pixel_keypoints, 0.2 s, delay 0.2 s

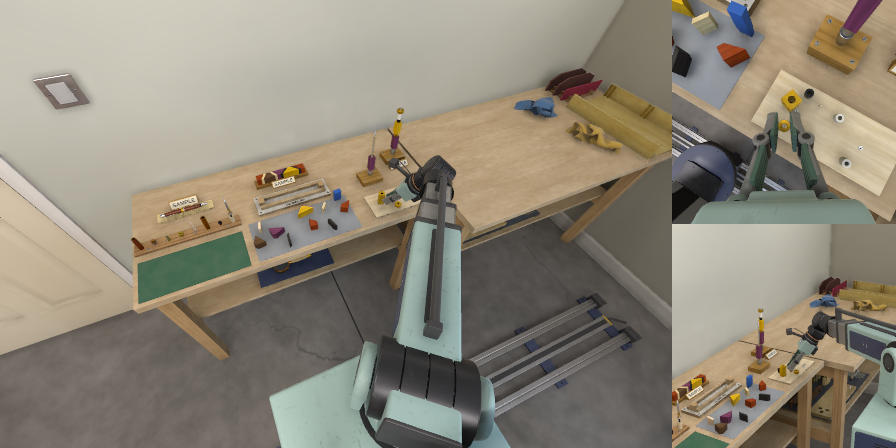R 182 -88 1043, -45 25 86, 58 -65 49, 15. Camera 838, 0 -61 -80

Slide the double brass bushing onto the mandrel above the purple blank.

R574387447547416452551410448
